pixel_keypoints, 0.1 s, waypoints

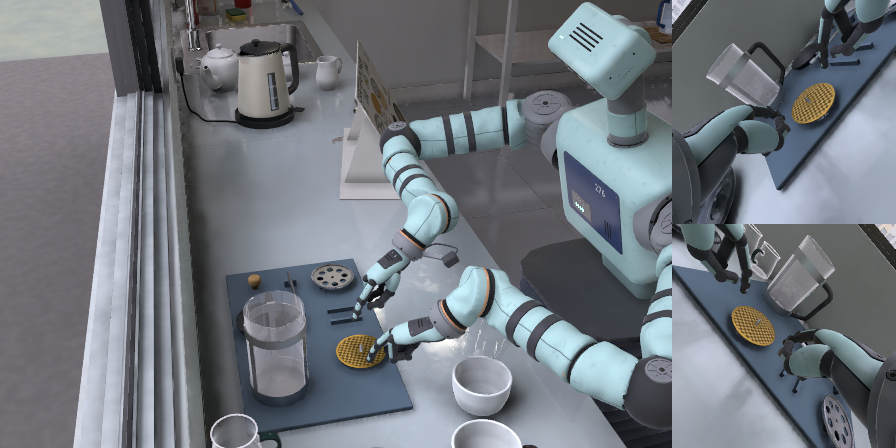R 78 157 1364, -8 90 44, -91 11 -40, 0, tips 28 66 79, 24 92 102, 4 34 54. L 110 236 1234, -11 83 55, 99 9 7, 0, tips 28 -66 79, 24 -92 102, 5 -34 54. Base. Camera 889, -2 -85 -52

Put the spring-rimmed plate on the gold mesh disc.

R542521514t500500500i500500500m500500500 L569605516563687515552686515t500499499i501500500m500500500 B500500500
